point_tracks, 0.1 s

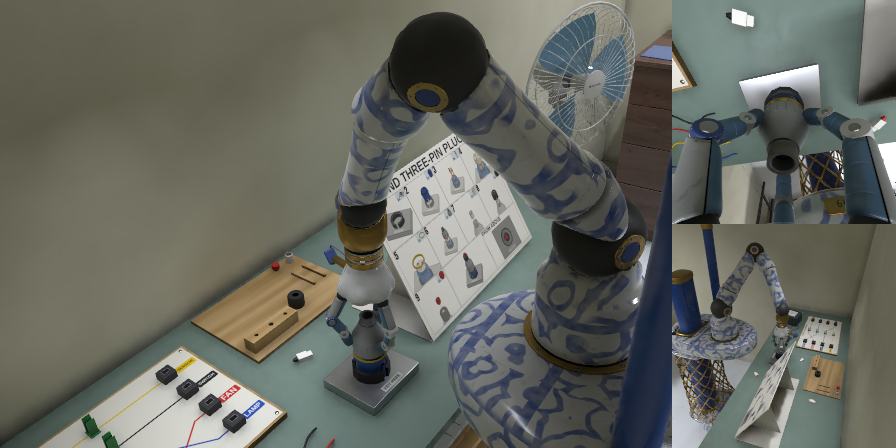R 55 184 1042, 7 86 51, 99 -13 8, 49, tips 0 -33 146, 29 16 146, -28 16 146. Base. Camera 795, -8 -86 -51
0: (364.5, 274.7, 0.981)
1: (347.5, 336.9, 1.039)
2: (388.5, 330.8, 1.045)
3: (0.000, -0.033, 0.146)
4: (0.029, 0.016, 0.146)
5: (-0.028, 0.016, 0.146)
base: (0.000, 0.000, 0.000)

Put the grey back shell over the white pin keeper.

0: (364.2, 274.9, 0.981)
1: (352.0, 336.5, 1.040)
2: (384.0, 331.4, 1.044)
3: (0.000, -0.024, 0.143)
4: (0.017, 0.009, 0.142)
5: (-0.018, 0.009, 0.142)
